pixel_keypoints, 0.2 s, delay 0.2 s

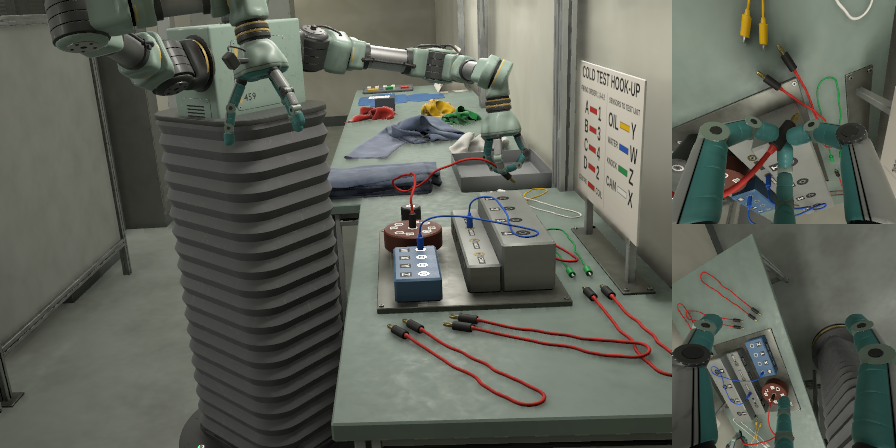R -106 -168 1230, 23 97 8, -55 6 84, 142, tips 0 -82 147, 71 41 147, -71 41 147. L 409 -122 1708, 13 98 14, 99 -14 5, 11, tips 0 12 130, 14 -7 132, -13 -6 132. Base. Camera 561, -8 -95 -29

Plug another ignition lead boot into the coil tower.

R422253500462342500418366500t500500500i500500500m500500500 L630352495622427494614424492t500499500i485503490m516503488 B500500500
